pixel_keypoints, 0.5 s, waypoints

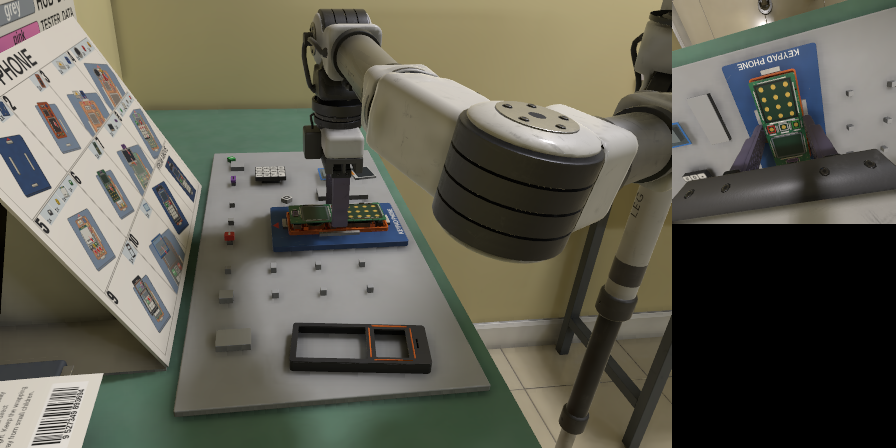R 1 -23 757, -3 88 47, 13 47 -87, 52. Camera 381, 3 -88 -47

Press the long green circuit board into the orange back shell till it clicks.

R502358506496467502503499509
